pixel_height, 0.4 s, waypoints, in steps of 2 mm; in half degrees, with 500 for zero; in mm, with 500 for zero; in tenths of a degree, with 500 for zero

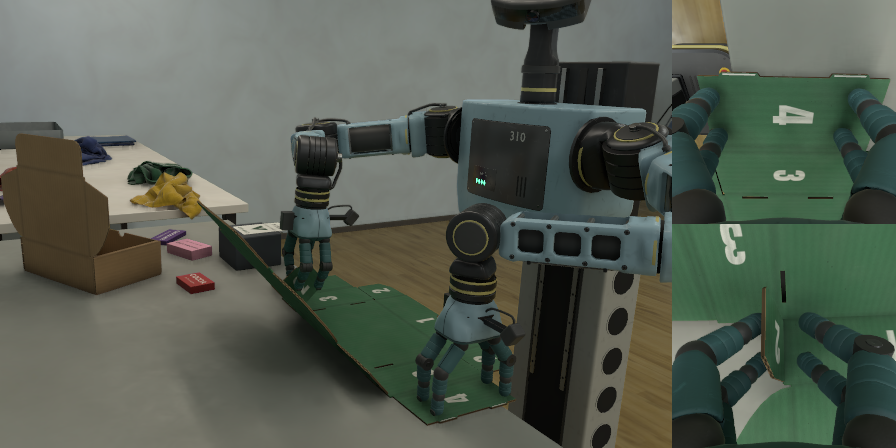R -47 359 1039, -7 100 -1, 41 2 -91, 22, tips 19 -19 131, 19 19 131, -19 19 131, -19 -19 131. L 182 414 755, -1 100 0, -89 -1 -46, 98, tips 19 57 131, 19 -57 131, -19 -57 131, -19 52 132. Base. Camera 1210, 1 24 97, 100 -2 0

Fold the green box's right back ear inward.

R305287422511511493499t500502500i500500500r500500500 L462394394500499499499t500500500i500499500m500501501r500505500 B500499500
